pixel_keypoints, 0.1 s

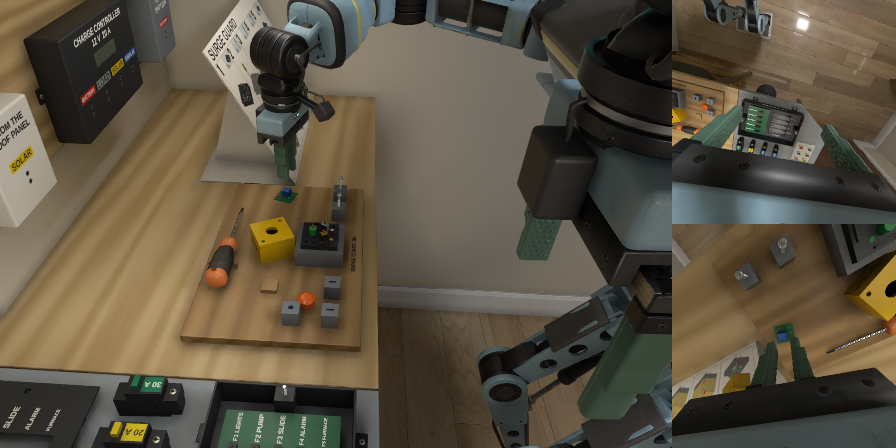R -89 -102 928, -1 79 62, -34 58 -74, 19. L 137 51 307, -2 79 62, -1 62 -79, 110. Base. Camera 578, 2 -79 -62

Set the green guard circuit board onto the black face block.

R446332515453414513444430514 L806356499 B500500500
